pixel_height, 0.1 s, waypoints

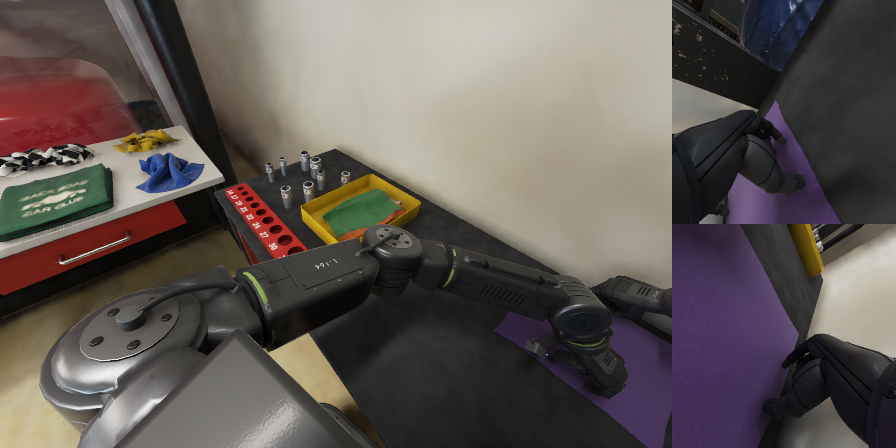R 631 508 255, 27 94 21, -62 0 78, 31, tips 13 9 104, 12 69 105, 5 36 62, -8 34 55, -18 33 50. L 455 508 113, 21 97 16, -63 1 78, 30, tips 12 -9 104, 12 -68 106, 6 -36 63, -9 -34 55, -18 -33 50. Base. Head 36 44. Camera 520, 0 69 72, 100 0 0

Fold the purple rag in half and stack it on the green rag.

R598304008499500500492t501508500i501493500m500500499l500500499 L569373009501500501496t500496500i500505499m500500499r500500500l501500499 B500499500
